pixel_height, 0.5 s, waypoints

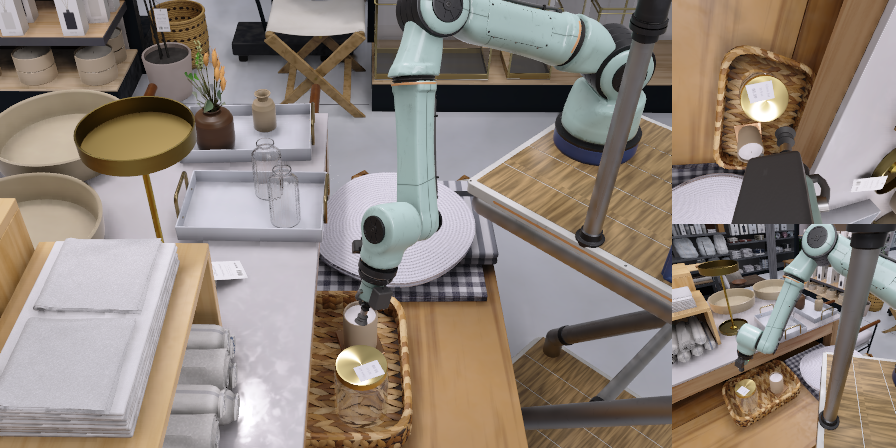R 31 1006 913, -25 94 -24, -82 -34 -46, 40. Camera 1276, -1 65 76, 100 1 0

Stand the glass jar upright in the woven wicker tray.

done
